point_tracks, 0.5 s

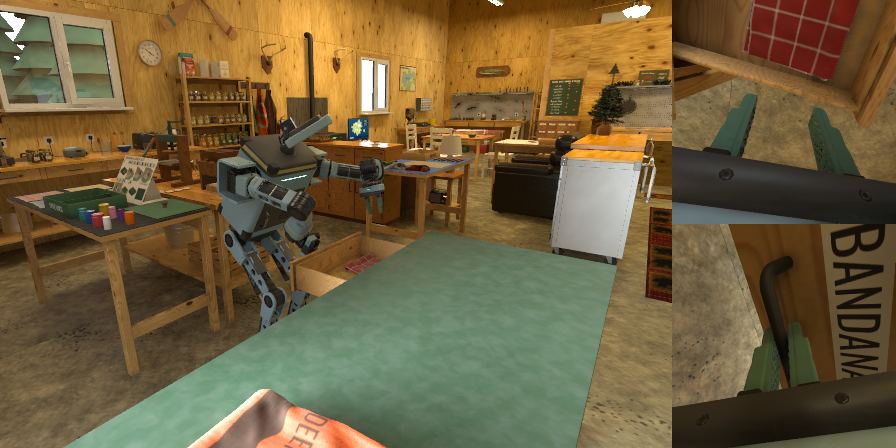R -54 171 1839, 71 60 -37, 37 -76 -53, 10. L 184 -60 1850, 16 98 8, -77 7 64, 49. Base. Camera 1374, -2 -96 -29
0: (305.8, 243.8, 1.884)
1: (322.3, 262.1, 1.847)
2: (324.5, 257.5, 1.832)
10: (370.3, 184.8, 1.840)
11: (368.2, 211.0, 1.872)
12: (380.5, 209.5, 1.828)
base: (0.000, 0.000, 0.000)

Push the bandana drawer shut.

0: (312.6, 245.7, 1.860)
1: (329.6, 263.9, 1.822)
2: (331.6, 259.8, 1.808)
10: (370.4, 184.9, 1.840)
11: (368.3, 211.1, 1.872)
12: (380.7, 209.7, 1.828)
